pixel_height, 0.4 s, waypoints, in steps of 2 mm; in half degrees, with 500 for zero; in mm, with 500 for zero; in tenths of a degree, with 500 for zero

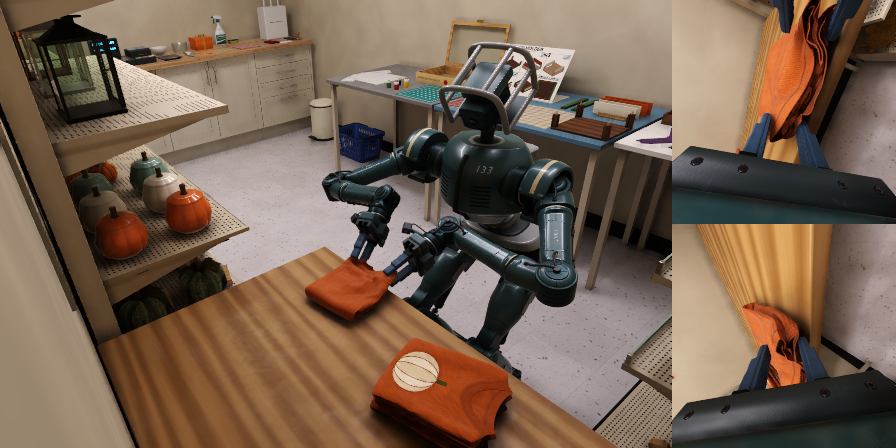R 23 710 1072, -45 50 -74, 36 86 36, 38. L 102 713 985, -80 33 -49, 24 94 24, 35. Base. Camera 1551, -3 49 87, 100 6 0

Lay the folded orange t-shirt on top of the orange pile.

R357261416498500502488 L389278415500500500491 B500500500
